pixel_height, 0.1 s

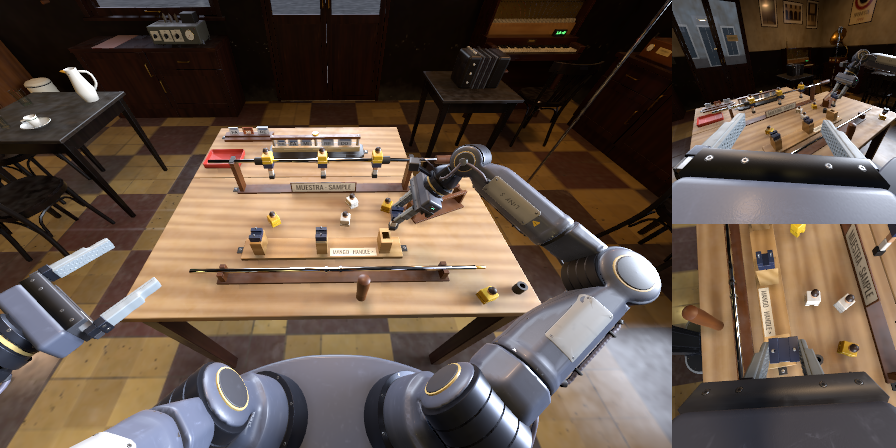R 177 505 466, -52 85 9, 7 -6 100, 39. L -339 342 199, 51 12 85, 84 14 -53, 110. Base. Head 0 50. Camera 675, 0 77 64, 100 0 0

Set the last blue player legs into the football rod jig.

R392217160500491501490 L125265332500500500500 B500500500
